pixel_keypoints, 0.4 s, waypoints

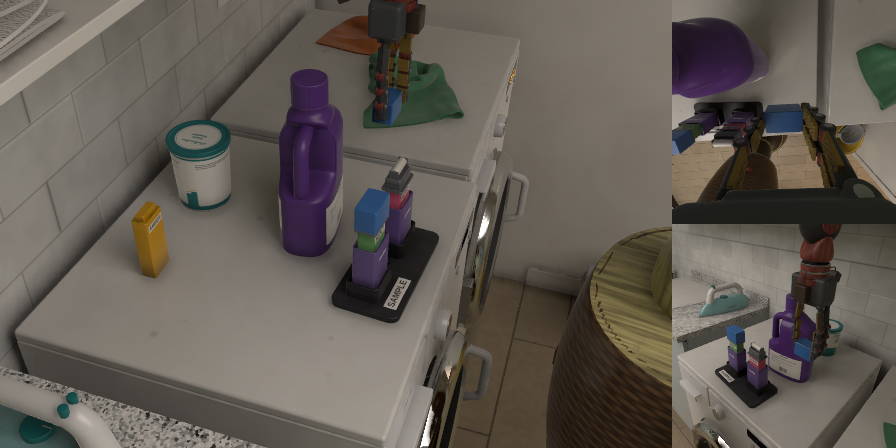R 84 -204 1264, -1 77 63, 37 -59 72, 55. Camera 835, 0 -78 -62

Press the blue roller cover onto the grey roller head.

R574257396562383403577351400
